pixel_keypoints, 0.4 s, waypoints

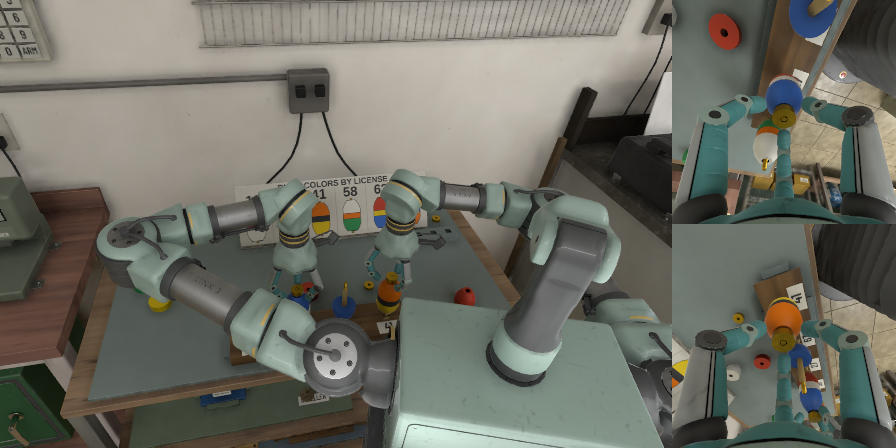R 128 121 965, -3 77 64, -59 50 -63, 46, tips 0 -31 147, 26 15 146, -27 16 146. L -87 145 927, -3 77 63, 86 34 -37, 46, tips 0 31 146, 27 -15 146, -27 -16 146. Base. Camera 890, 3 -77 -63

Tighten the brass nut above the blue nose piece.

R560520500548562506561594495t500501499i500500500m501500500 L458538501475589528445604474t500500500i499500500m501500500
